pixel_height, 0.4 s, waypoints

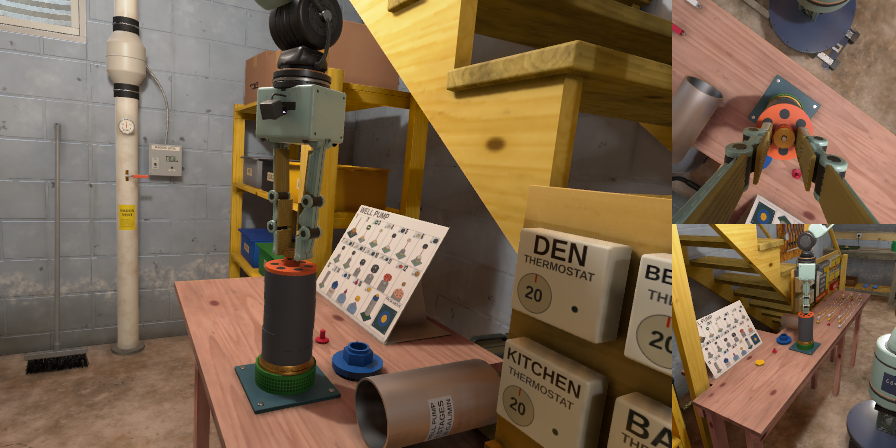R -61 139 681, 0 100 0, -79 0 61, 35. Camera 386, 1 15 99, 100 -7 0

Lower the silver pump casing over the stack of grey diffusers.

R293238253500501500504
